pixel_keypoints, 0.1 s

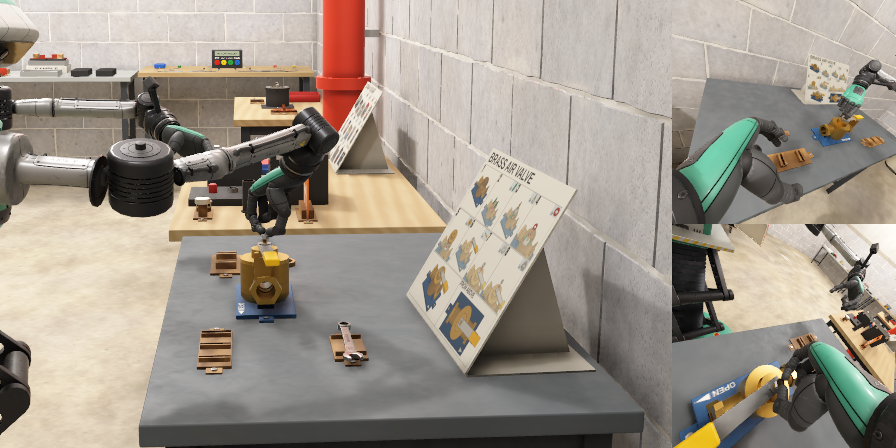R -119 23 1930, -4 98 18, -64 -17 75, 2, tips 18 34 107, 19 56 108, 7 45 63, -10 42 56, -22 42 51. L -299 -107 2270, 0 75 -67, -100 -1 -1, 67, tips 15 -6 124, 23 -87 125, 6 -88 125, -10 -41 66, -21 -39 59. Base. Camera 534, 0 -98 -20

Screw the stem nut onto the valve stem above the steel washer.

R432417500433520501427518499t501505498i501496497m500499501r500500500l500500500 L358359500t500500500i500500500m500500500r500500499l500500499 B500500500
